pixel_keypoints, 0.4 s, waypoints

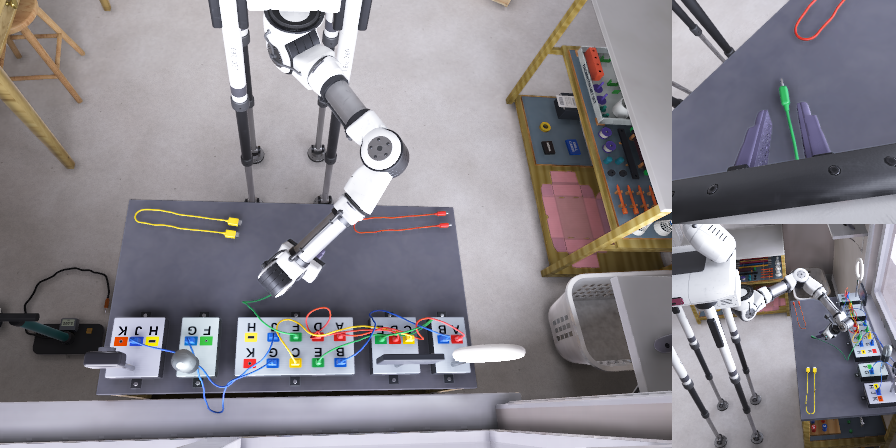R -56 68 1215, 34 -24 91, 81 56 -15, 29. Base. Camera 1980, 10 -39 -92

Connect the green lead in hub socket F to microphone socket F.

R458561511471529508485545508 B500500500
